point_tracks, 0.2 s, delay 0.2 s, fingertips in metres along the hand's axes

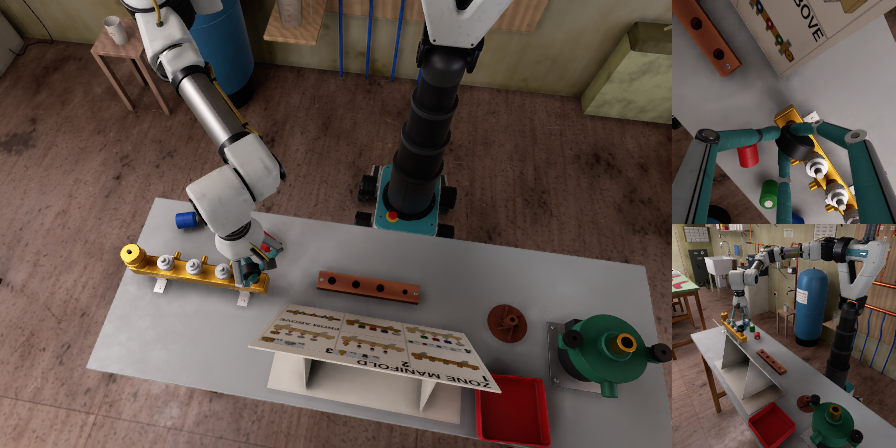R -166 94 880, 2 45 89, -96 27 -11, 14, tips 0 -10 197, 13 7 199, -14 8 199. Base. Camera 947, -2 -45 -89
0: (243.3, 244.9, 0.772)
1: (263.6, 265.6, 0.881)
2: (247.5, 270.2, 0.878)
3 thumb: (0.000, -0.010, 0.197)
4 index: (0.013, 0.007, 0.199)
5 middle: (-0.014, 0.008, 0.199)
base: (0.000, 0.000, 0.000)

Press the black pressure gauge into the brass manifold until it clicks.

0: (243.3, 247.4, 0.770)
1: (268.6, 270.6, 0.877)
2: (242.4, 269.5, 0.879)
3 thumb: (0.000, 0.013, 0.188)
4 index: (-0.029, -0.009, 0.178)
5 middle: (0.027, -0.011, 0.178)
